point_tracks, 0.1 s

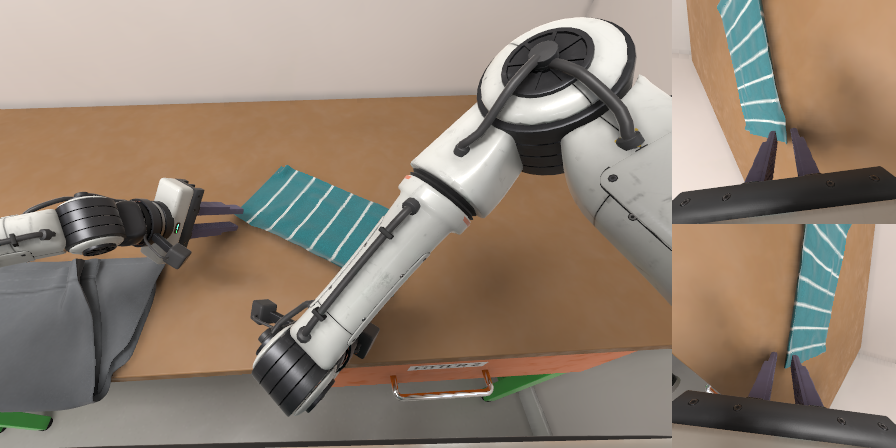R 59 122 527, 38 -4 93, 38 -90 -19, 26. L -209 -12 628, 38 -5 93, -38 90 21, 26. Base. Head -1 53. Camera 1325, 0 -61 -79
0: (345.6, 318.3, 0.416)
1: (364.6, 307.0, 0.531)
2: (375.7, 283.6, 0.522)
10: (182.3, 219.5, 0.517)
11: (228.1, 227.2, 0.633)
12: (235.1, 206.5, 0.624)
base: (0.000, 0.000, 0.000)
head: (-0.019, 0.920)

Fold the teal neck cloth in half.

0: (347.7, 311.4, 0.406)
1: (363.8, 306.9, 0.521)
2: (376.3, 281.1, 0.515)
10: (180.6, 211.8, 0.507)
11: (225.2, 226.0, 0.623)
12: (234.1, 203.7, 0.617)
